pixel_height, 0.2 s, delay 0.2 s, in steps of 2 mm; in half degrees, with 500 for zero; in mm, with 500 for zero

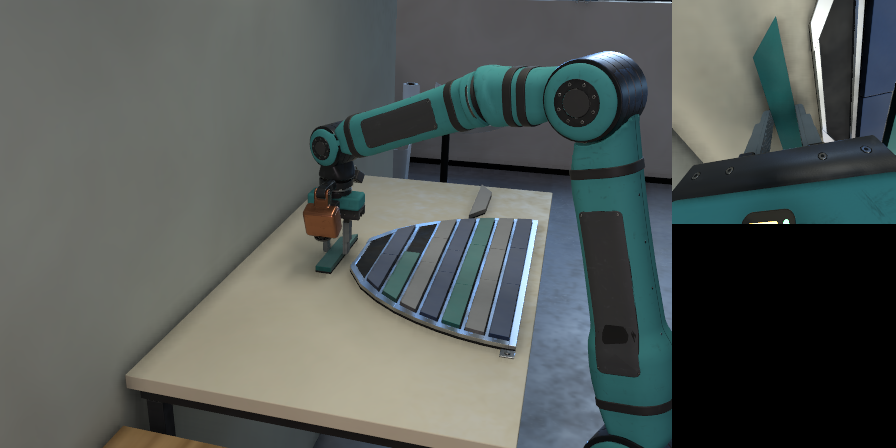R -2 626 1440, 0 100 0, 95 0 -32, 32. Camera 1449, 0 37 93, 100 1 0

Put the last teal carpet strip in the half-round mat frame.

R336240418500500500490
